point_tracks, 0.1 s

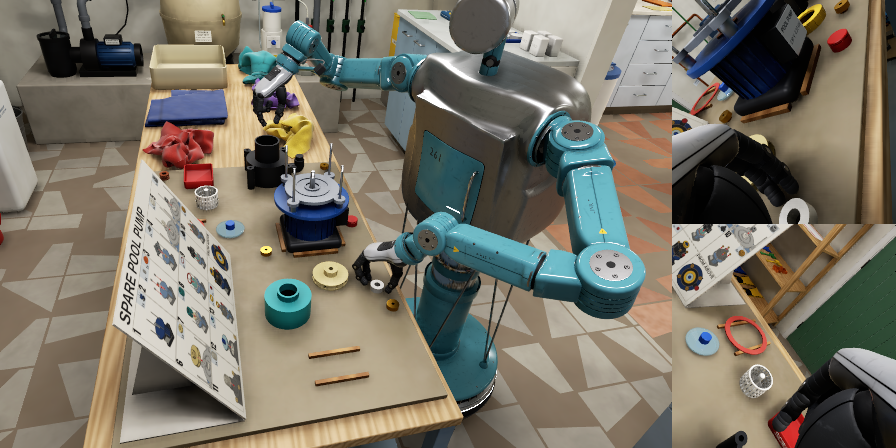R -175 -274 1233, -7 80 60, -83 28 -48, 10, tips 15 29 124, 16 65 125, 6 43 74. L 92 130 1029, -7 80 59, 85 36 -39, 38, tips 15 -20 124, 24 -73 125, 6 -73 125. Base. Camera 735, 7 -80 -59
0: (268.3, 74.5, 1.161)
1: (274.1, 118.4, 1.240)
2: (263.9, 120.4, 1.225)
3: (0.015, 0.029, 0.124)
4: (0.016, 0.065, 0.125)
5: (0.006, 0.043, 0.074)
10: (383.6, 239.2, 0.958)
11: (388.2, 287.2, 1.017)
12: (365.0, 276.5, 1.040)
13: (0.015, -0.020, 0.124)
14: (0.024, -0.073, 0.125)
15: (0.006, -0.073, 0.125)
base: (0.000, 0.000, 0.000)

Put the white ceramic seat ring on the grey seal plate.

0: (268.3, 74.5, 1.161)
1: (274.1, 118.4, 1.240)
2: (263.9, 120.4, 1.226)
10: (383.6, 239.5, 0.957)
11: (387.9, 287.4, 1.017)
12: (365.1, 276.9, 1.039)
13: (0.015, -0.022, 0.124)
14: (0.024, -0.071, 0.125)
15: (0.006, -0.072, 0.125)
